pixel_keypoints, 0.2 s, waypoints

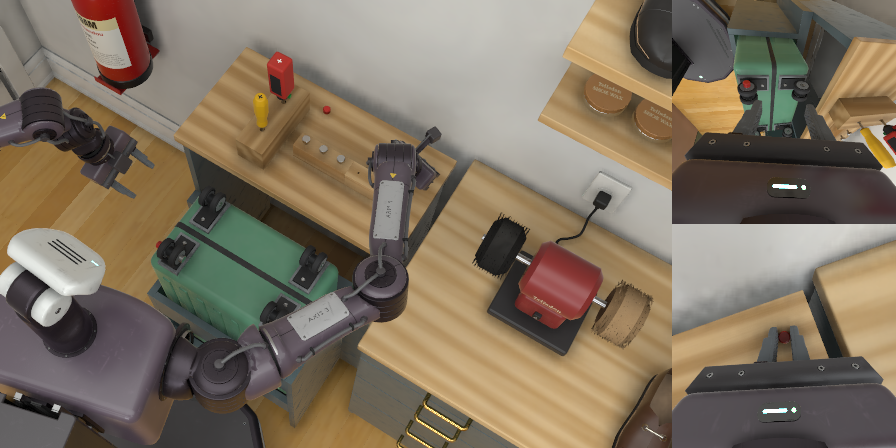R 200 -128 1789, 40 -3 91, 69 67 -28, 17. L -407 -95 1647, 39 38 84, 49 -86 16, 62. Base. Camera 2448, 3 -41 -91

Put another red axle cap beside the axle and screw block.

R571407496585406495591415498 L266391500 B500500500
